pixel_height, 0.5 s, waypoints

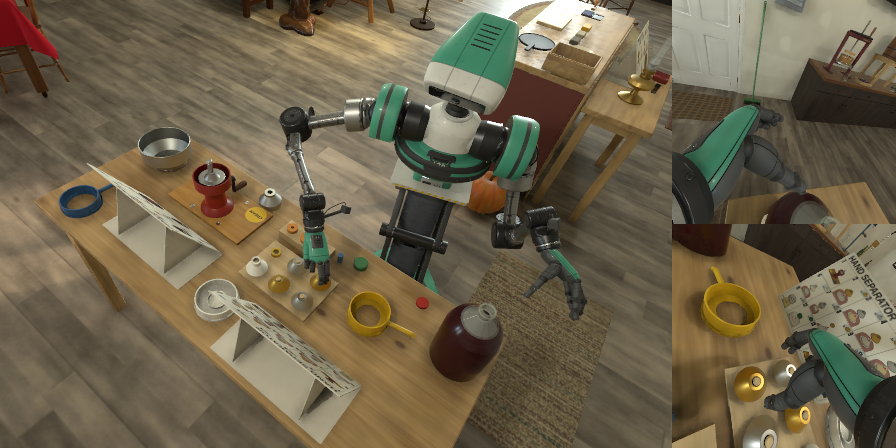R 45 1057 754, 0 100 -1, 21 -1 -98, 82, tips 15 -1 124, 23 95 125, 6 96 125, -10 40 66, -21 39 60. L 614 842 530, -39 59 -71, -88 0 48, 96, tips 15 12 123, 21 -106 124, 4 -106 125, -13 -107 122, -28 -104 102. Base. Camera 1182, 7 74 67, 100 -9 0

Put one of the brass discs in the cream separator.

R319282020499503500500t500500500i500500500m500500500r500500500l500500500 L551303340 B500500500
